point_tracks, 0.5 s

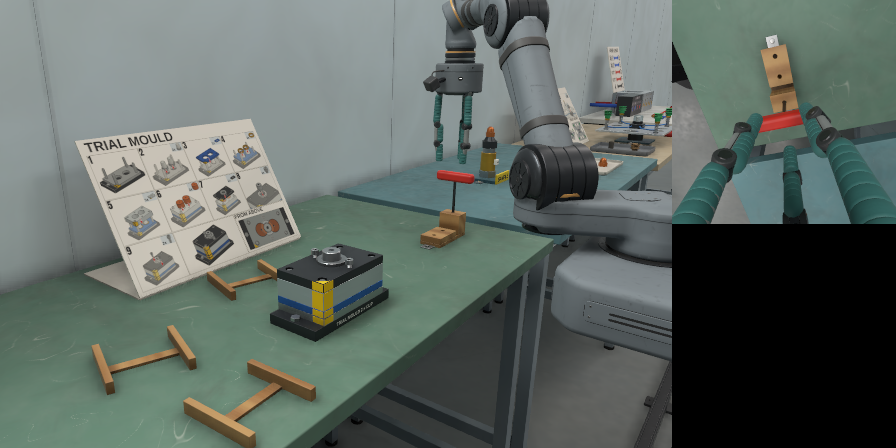R 266 -155 1232, 0 96 29, -99 -4 14, 50. Base. Camera 411, -1 -95 -30
0: (456.6, 99.5, 1.197)
1: (469.4, 154.4, 1.227)
2: (437.5, 153.7, 1.237)
base: (0.000, 0.000, 0.000)

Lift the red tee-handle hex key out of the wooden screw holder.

0: (457.0, 118.9, 1.209)
1: (469.2, 172.8, 1.239)
2: (437.6, 171.7, 1.249)
